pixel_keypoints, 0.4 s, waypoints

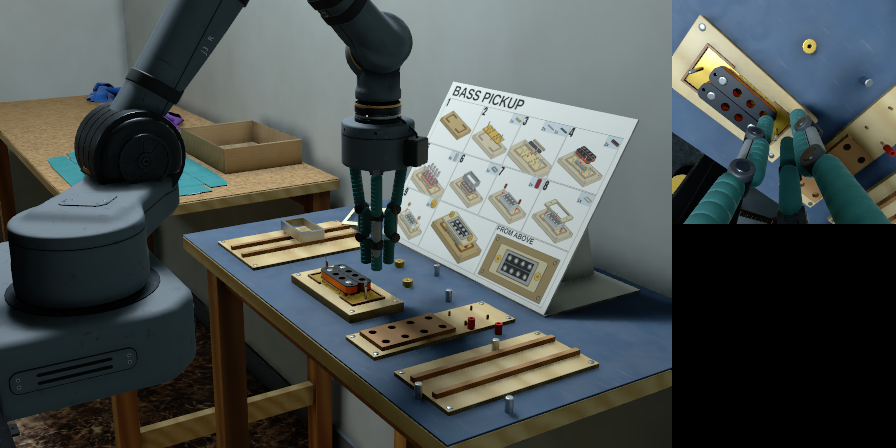R 59 47 1222, 1 95 31, 91 -14 40, 21. Base. Camera 493, -1 -95 -31

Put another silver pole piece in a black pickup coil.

R614436506600561505623553507 B500500500
